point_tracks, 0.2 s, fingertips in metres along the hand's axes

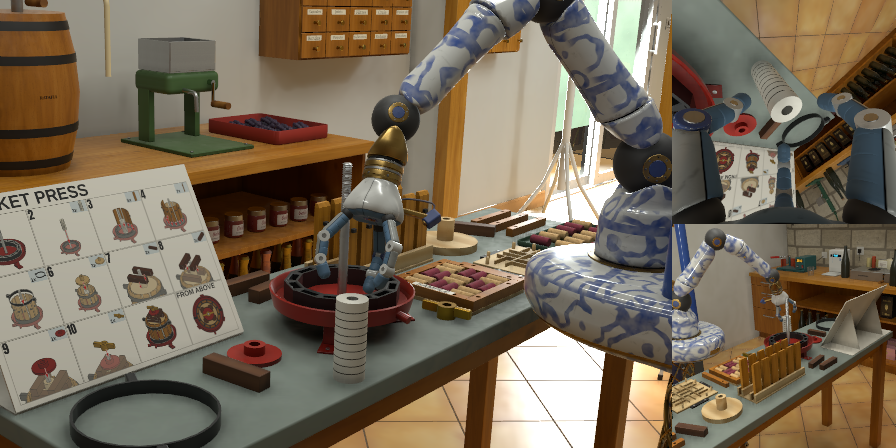R 33 79 1361, -23 96 -18, -36 -26 -90, 84, tips 0 -50 147, 43 25 146, -43 25 147. Base. Camera 572, 4 -97 -25
0: (375.5, 199.5, 1.382)
1: (368.7, 283.6, 1.407)
2: (344.9, 269.3, 1.314)
3 thumb: (0.000, -0.050, 0.147)
4 index: (0.043, 0.025, 0.146)
5 middle: (-0.043, 0.025, 0.147)
base: (0.000, 0.000, 0.000)

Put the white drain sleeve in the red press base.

0: (374.7, 210.2, 1.386)
1: (368.3, 293.8, 1.411)
2: (344.3, 280.6, 1.318)
4 index: (0.044, 0.025, 0.147)
